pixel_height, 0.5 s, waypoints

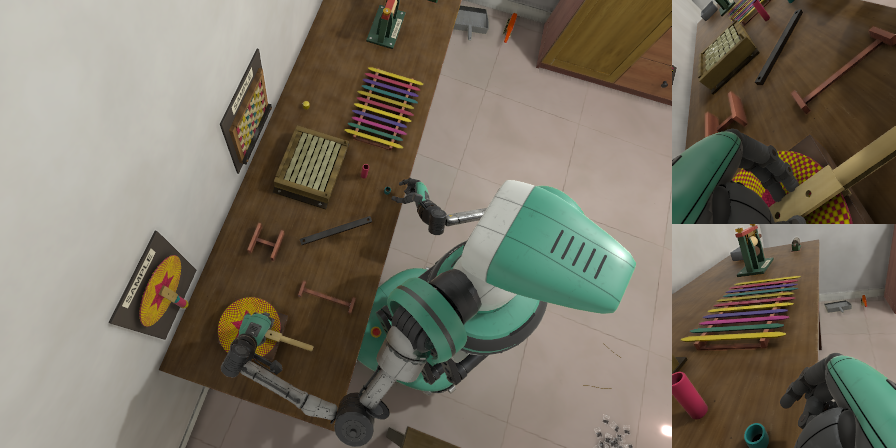R 290 1365 627, -64 70 32, 45 0 89, 30, tips 15 16 125, 15 78 125, 6 43 74, -10 40 66, -21 39 60. L -143 1340 145, -1 100 -1, -33 -1 -94, 19, tips 16 -29 124, 24 -63 125, 6 -63 125, -10 -42 56, -22 -41 51. Base. Camera 1413, 5 94 34, 100 -5 0

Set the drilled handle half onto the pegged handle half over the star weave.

R398190048500500500501t500500500i500499500m500500500r500500500l500500500 L263331068500500499486t502482494i499508497m499510496r500500500l501500500 B500500500
